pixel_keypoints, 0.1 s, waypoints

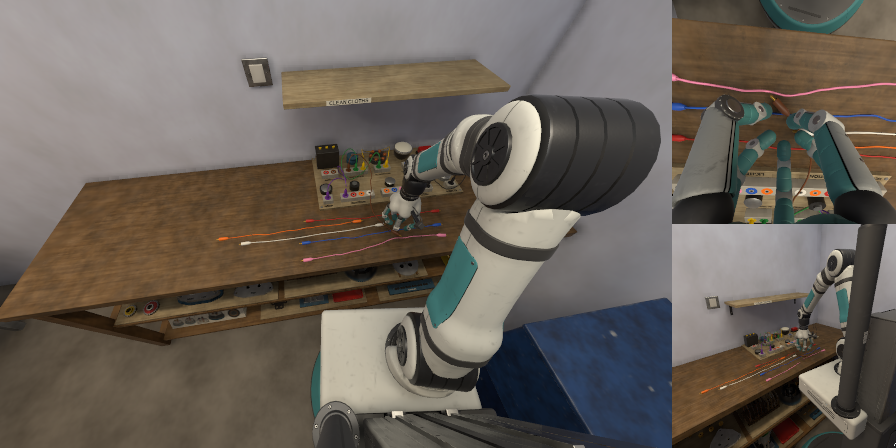R 222 -6 812, -2 57 82, -76 -54 35, 37, tips 0 -36 146, 18 -6 147, 13 18 146, -13 18 147, -18 -6 146. Base. Camera 723, 0 -58 -81

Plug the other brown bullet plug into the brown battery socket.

R567472526566509522550495524t500500500i500500500m500500500r500500500l500500500 B500501500
